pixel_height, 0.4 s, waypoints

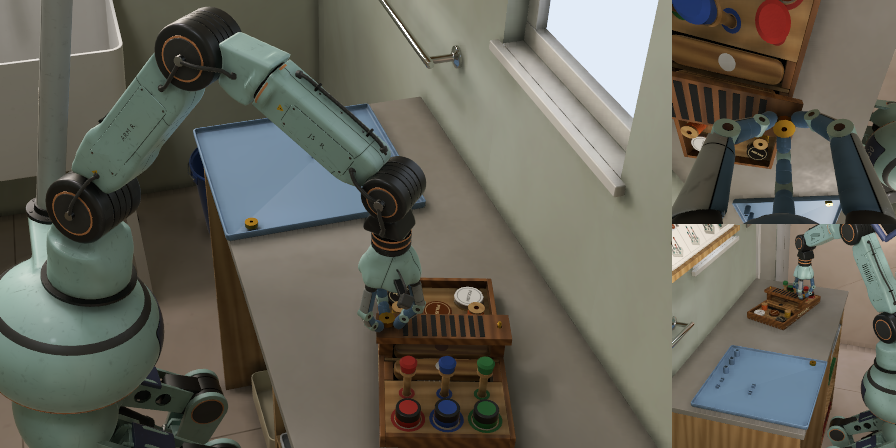R 81 1085 1155, 0 100 0, -95 -1 31, 20, tips 0 -18 147, 16 9 146, -16 9 146. Base. Camera 1189, 0 61 79, 100 0 0

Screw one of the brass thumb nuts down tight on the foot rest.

R386317105500446500508t500497500i503502500m497502500 B499500500
